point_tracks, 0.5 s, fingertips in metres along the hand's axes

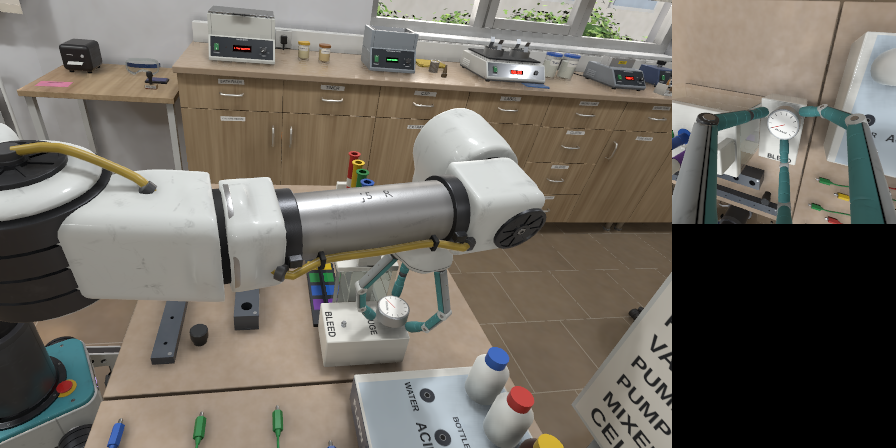R 88 132 602, -13 69 72, -27 67 -69, 54, tips 0 -33 200, 29 16 199, -29 17 200. Base. Camera 526, 10 -83 -55
0: (413.4, 260.7, 0.516)
1: (396.0, 289.8, 0.628)
2: (387.8, 329.5, 0.577)
3 thumb: (0.000, -0.033, 0.200)
4 index: (0.029, 0.016, 0.199)
5 middle: (-0.029, 0.017, 0.200)
base: (0.000, 0.000, 0.000)

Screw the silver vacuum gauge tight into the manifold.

0: (413.6, 261.0, 0.517)
1: (399.1, 294.0, 0.624)
2: (385.1, 324.9, 0.583)
3 thumb: (0.000, -0.029, 0.199)
4 index: (0.023, 0.013, 0.198)
5 middle: (-0.023, 0.013, 0.199)
